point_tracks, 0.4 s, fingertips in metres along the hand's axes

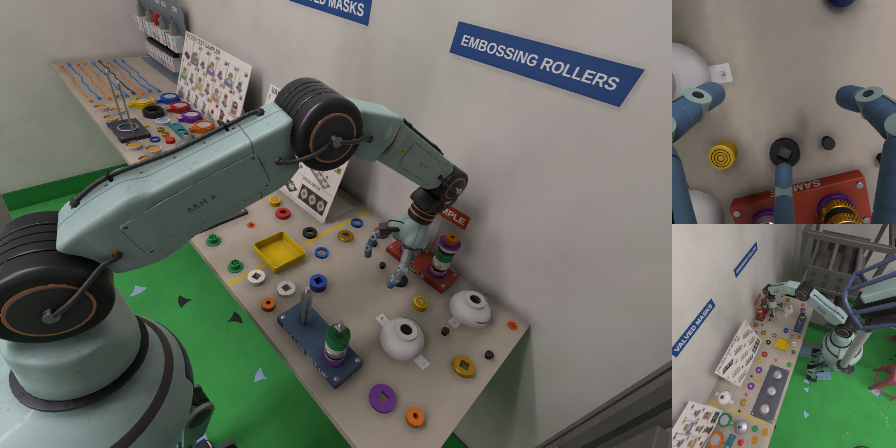R 128 103 817, -39 79 48, 0 -52 85, 99, tips 0 -62 147, 48 28 147, -48 28 147. Base. Camera 678, 11 -76 -65
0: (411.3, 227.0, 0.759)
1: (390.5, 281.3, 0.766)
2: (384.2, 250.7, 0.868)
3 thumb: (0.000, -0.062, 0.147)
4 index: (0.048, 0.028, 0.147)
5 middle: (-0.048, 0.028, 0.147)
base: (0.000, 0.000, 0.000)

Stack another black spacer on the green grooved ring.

0: (413.5, 226.4, 0.762)
1: (395.0, 276.4, 0.789)
2: (389.4, 252.9, 0.862)
3 thumb: (0.000, -0.048, 0.147)
4 index: (0.031, 0.018, 0.147)
5 middle: (-0.032, 0.018, 0.147)
